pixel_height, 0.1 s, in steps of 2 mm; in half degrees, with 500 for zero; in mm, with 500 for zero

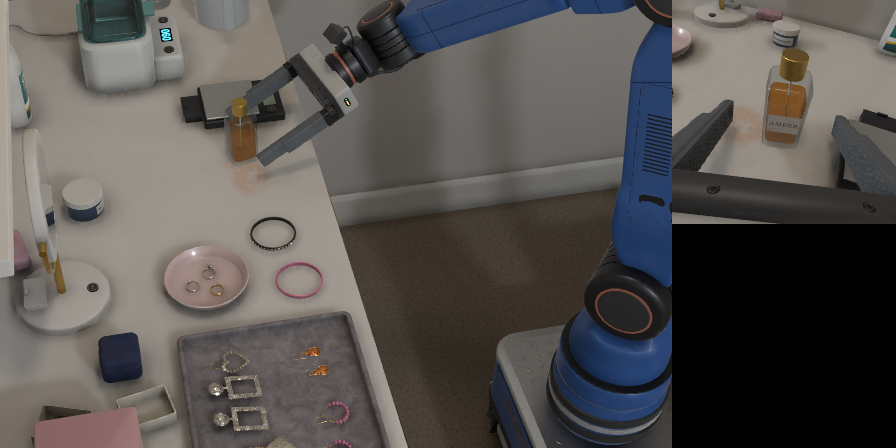R -114 1143 1365, -81 42 -41, -45 0 89, 111. Camera 1943, 1 70 71, 100 -2 0

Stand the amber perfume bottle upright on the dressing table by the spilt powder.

R264110418500500500516
